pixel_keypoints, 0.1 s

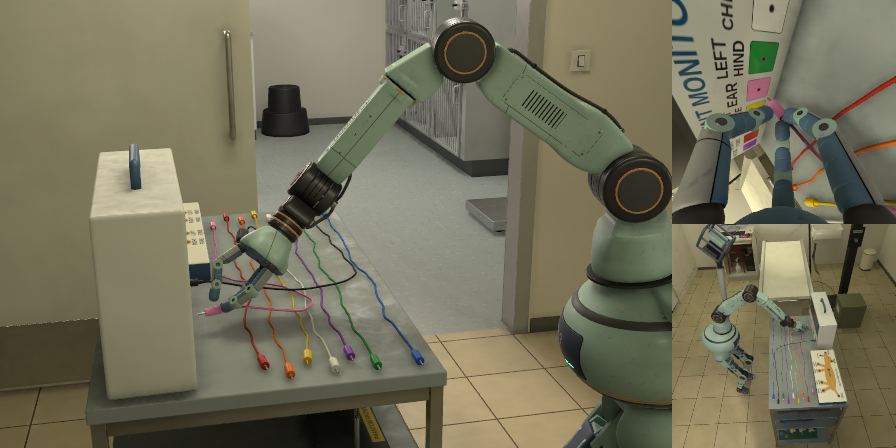R -186 134 1479, -59 78 -19, 77 62 15, 11, tips 0 -23 147, 9 2 149, -7 2 148. Base. Camera 621, -1 -95 -30

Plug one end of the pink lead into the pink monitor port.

R431535499384612500393623499t500499500i489498494m512498494 B500500500
